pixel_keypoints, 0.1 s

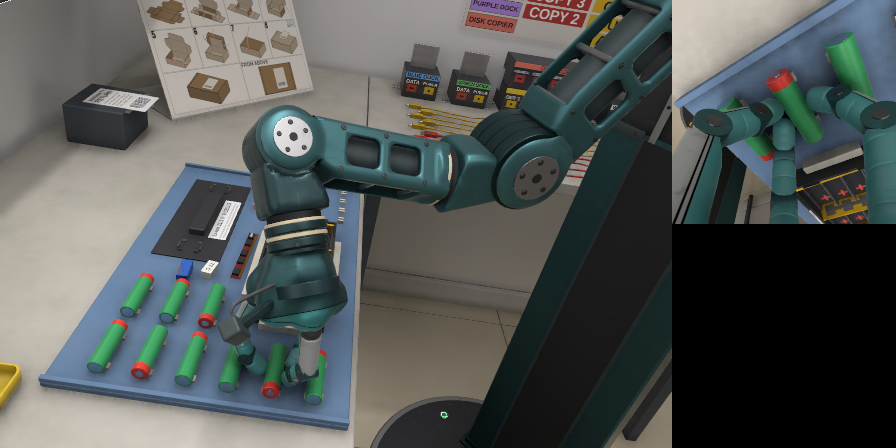R -54 156 582, -14 83 53, -44 -54 72, 17, tips 0 -10 153, 25 14 154, -11 6 153. Base. Camera 1296, 14 -83 -54

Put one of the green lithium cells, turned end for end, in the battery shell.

R462584500454721511447701490t500502500i491495498m503498500 B500500500
